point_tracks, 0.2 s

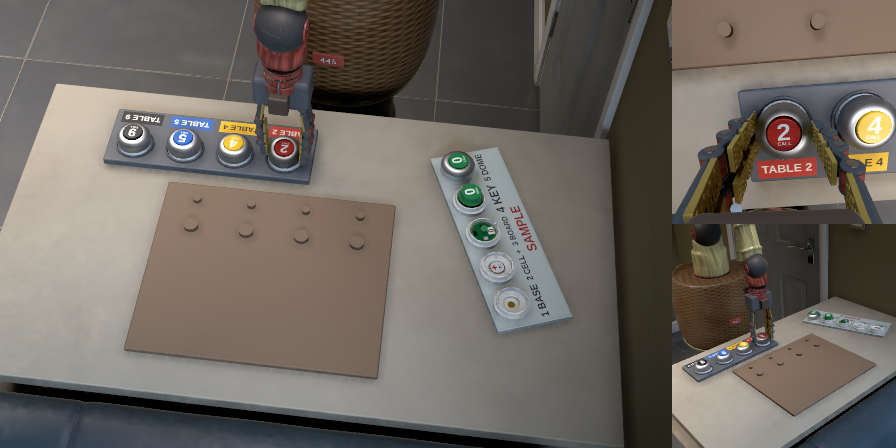R -88 -133 1805, -2 59 81, -99 -14 7, 56. Base. Camera 1426, 2 -59 -80
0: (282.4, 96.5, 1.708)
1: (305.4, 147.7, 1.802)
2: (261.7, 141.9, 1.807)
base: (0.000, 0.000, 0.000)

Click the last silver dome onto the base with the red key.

0: (282.4, 98.1, 1.711)
1: (302.1, 148.6, 1.806)
2: (265.1, 143.7, 1.810)
